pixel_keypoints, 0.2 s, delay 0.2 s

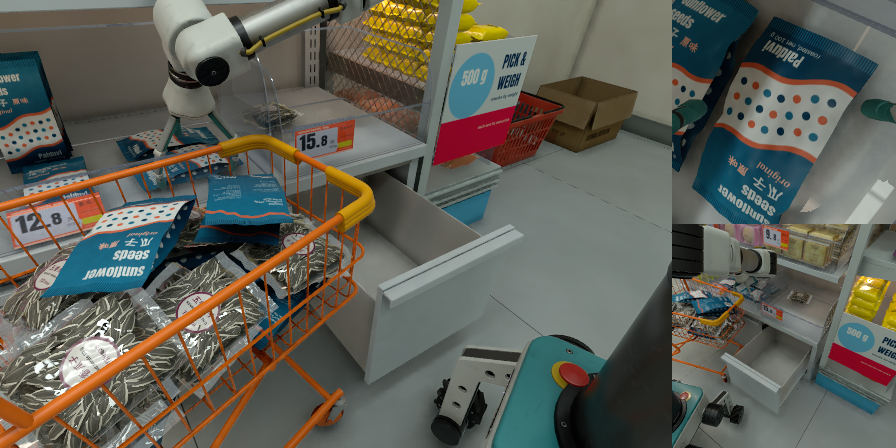R -294 -129 822, -26 54 80, 49 79 -37, 146, tips 0 -79 199, 69 40 199, -69 40 200. Base. Camera 835, 5 -81 -58

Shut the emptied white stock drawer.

R353291428338310433366409455i500500500m500500500 B500500500
